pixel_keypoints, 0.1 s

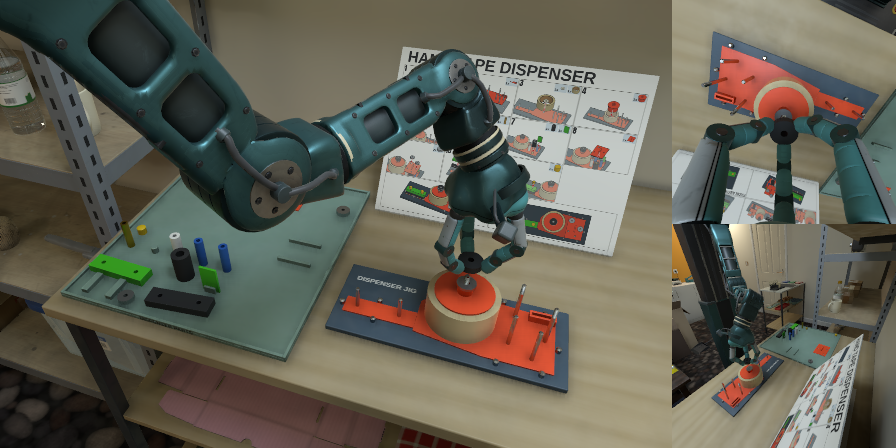R 183 46 706, 1 78 63, -86 -31 40, 27, tips 0 -22 152, 19 11 152, -18 11 152. Base. Camera 614, -1 -78 -63

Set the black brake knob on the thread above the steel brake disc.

R647445505644558509622547500t500512495i485489492m515492493 B500500500
